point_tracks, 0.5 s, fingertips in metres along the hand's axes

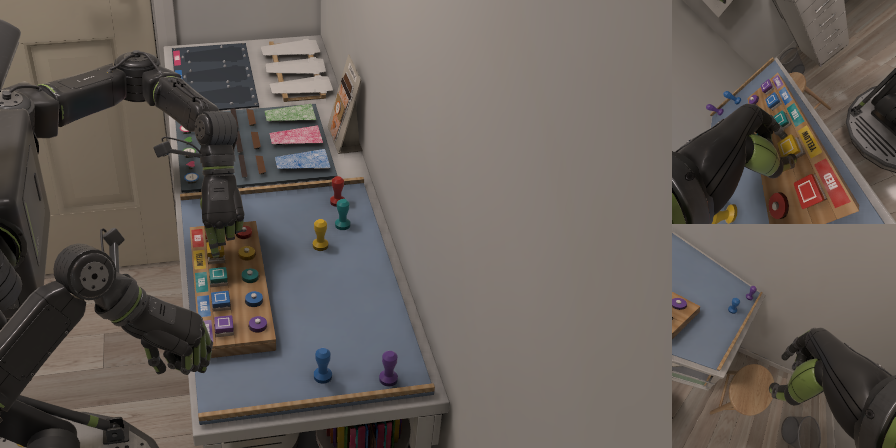R -223 203 1376, -1 78 62, 100 -2 4, 27, tips 15 18 124, 15 76 126, 6 43 74, -10 40 66, -22 39 59. L -232 40 1832, -4 78 63, -15 -63 76, 15, tips 15 -26 124, 15 -68 125, 7 -45 63, -10 -43 56, -22 -42 51. Base. Camera 2046, 1 -78 -62
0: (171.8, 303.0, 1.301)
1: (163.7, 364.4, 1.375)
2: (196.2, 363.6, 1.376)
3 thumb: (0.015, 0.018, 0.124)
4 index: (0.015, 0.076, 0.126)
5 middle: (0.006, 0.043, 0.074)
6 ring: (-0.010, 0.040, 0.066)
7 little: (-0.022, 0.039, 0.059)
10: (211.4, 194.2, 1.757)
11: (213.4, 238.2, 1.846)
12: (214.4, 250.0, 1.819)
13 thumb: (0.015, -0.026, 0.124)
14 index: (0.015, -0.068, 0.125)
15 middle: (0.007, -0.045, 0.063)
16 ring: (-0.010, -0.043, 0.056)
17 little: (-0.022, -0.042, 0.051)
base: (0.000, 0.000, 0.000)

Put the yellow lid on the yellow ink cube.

0: (171.8, 302.9, 1.301)
1: (163.8, 364.4, 1.375)
2: (196.3, 363.6, 1.376)
3 thumb: (0.015, 0.018, 0.125)
4 index: (0.016, 0.076, 0.126)
7 little: (-0.022, 0.040, 0.059)
10: (212.0, 198.7, 1.762)
11: (214.3, 244.5, 1.846)
12: (214.8, 251.5, 1.830)
13 thumb: (0.016, -0.041, 0.120)
14 index: (0.017, -0.054, 0.121)
15 middle: (0.007, -0.044, 0.063)
